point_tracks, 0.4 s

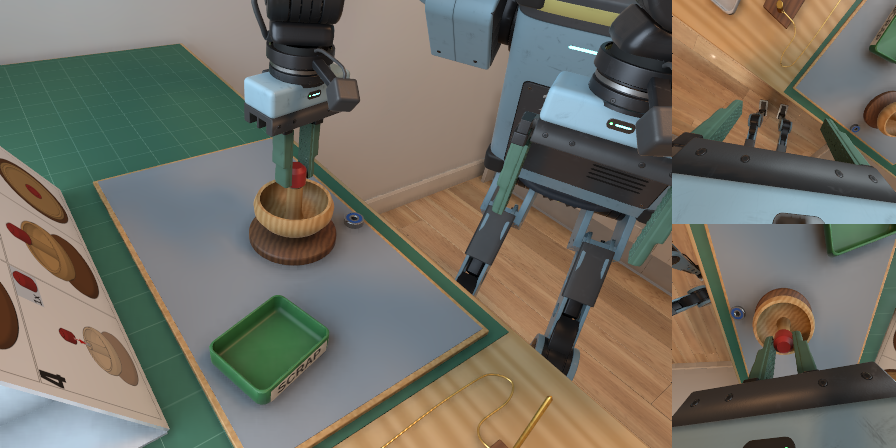R -50 -64 574, -9 78 62, -70 39 -59, 25. L 210 -1 430, -9 77 63, -86 -38 35, 110. Base. Camera 426, 9 -77 -63
0: (298.6, 73.2, 0.500)
1: (307.6, 164.0, 0.588)
2: (279.6, 176.0, 0.561)
10: (631.0, 97.1, 0.355)
11: (497.4, 196.0, 0.453)
12: (645.4, 250.5, 0.408)
base: (0.000, 0.000, 0.000)

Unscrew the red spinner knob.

0: (298.2, 77.1, 0.501)
1: (293.4, 168.3, 0.584)
2: (293.7, 177.4, 0.569)
10: (630.7, 97.4, 0.355)
11: (497.1, 196.3, 0.453)
12: (645.2, 250.8, 0.407)
